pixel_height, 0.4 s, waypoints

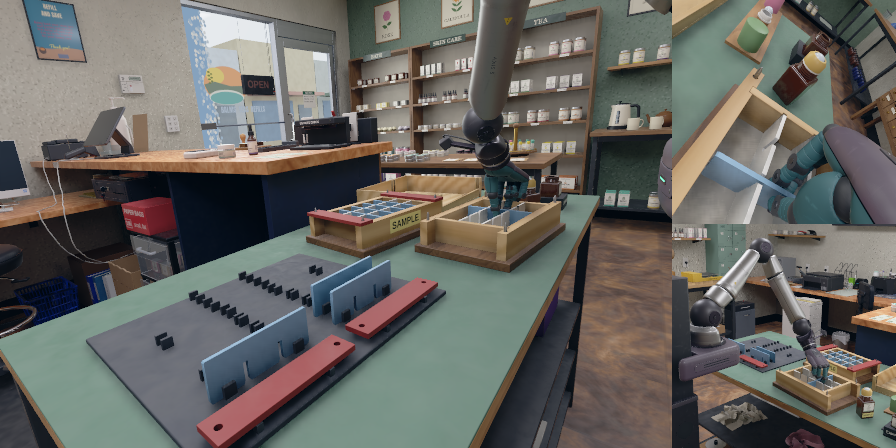R 364 226 842, 0 100 1, 76 0 65, 1, tips 14 38 125, 24 53 127, 6 55 125, -9 41 58, -21 38 56. Base. Camera 291, -2 26 97, 100 8 0

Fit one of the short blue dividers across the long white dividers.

R498212065500500500515t501492499i500512500m500508500r500500503l500501501 B500500500
